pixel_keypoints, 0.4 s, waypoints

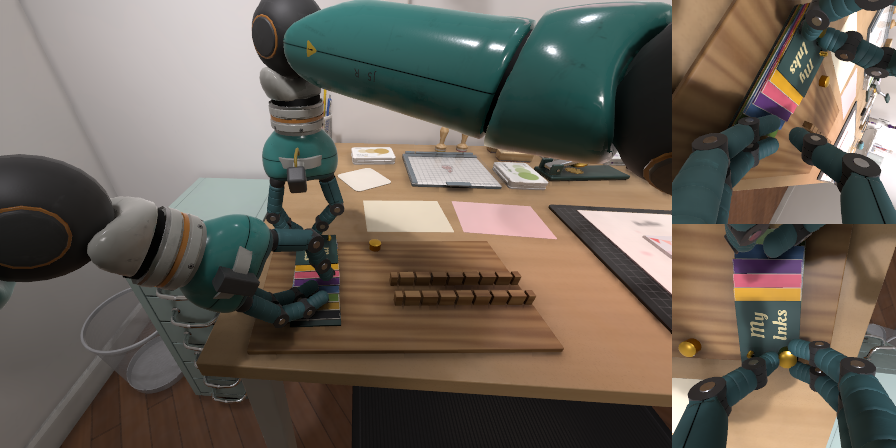R -43 10 407, 0 82 58, -99 7 -9, 7, tips 0 -12 145, 12 12 147, -12 12 146. L -22 68 326, 65 30 69, 49 -87 -8, 8, tips 0 13 145, 12 -12 147, -12 -12 147. Base. Head -1 35. Camera 285, 0 -82 -57

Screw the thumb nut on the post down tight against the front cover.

R463388499480512482459505515t500495500i500505500m500504500 L384555507487569503474604504t500500500i500494501m500499500 B499500500
